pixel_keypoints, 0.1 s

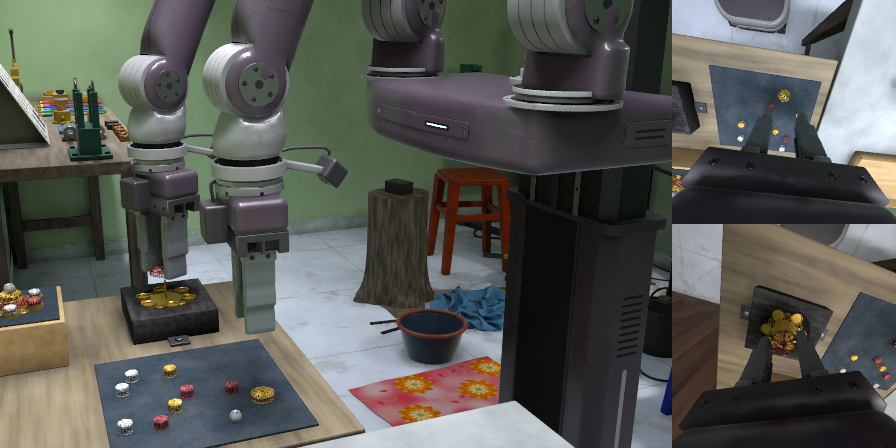R -217 50 943, -1 96 27, 76 18 -63, 36. L -80 86 736, 1 96 28, 33 26 -91, 33. Base. Camera 1180, 0 -96 -27

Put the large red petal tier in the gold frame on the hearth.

R323423501316556500341569503 L413452500 B500500500
